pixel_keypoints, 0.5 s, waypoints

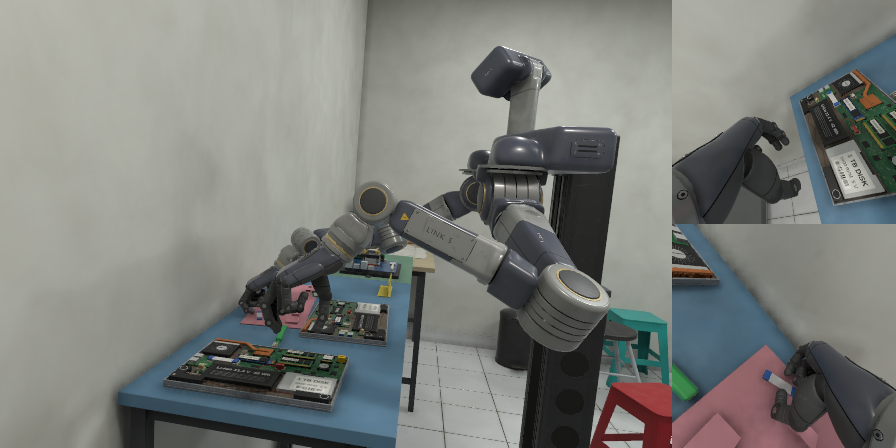R -210 248 1237, -9 99 9, -98 -7 -20, 11, tips 17 28 107, 18 66 108, 6 44 74, -10 40 66, -21 39 60. L -63 165 751, -6 99 11, 100 6 3, 52, tips 15 -13 124, 24 -80 125, 7 -80 125, -10 -40 66, -22 -39 60. Base. Camera 404, 7 -99 -11

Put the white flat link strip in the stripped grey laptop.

R426575500426640500418639501t500502500i500498500m500501500r500500500l500500500 L465541500484649500438646500t500501500r500500500l500499500 B500500500
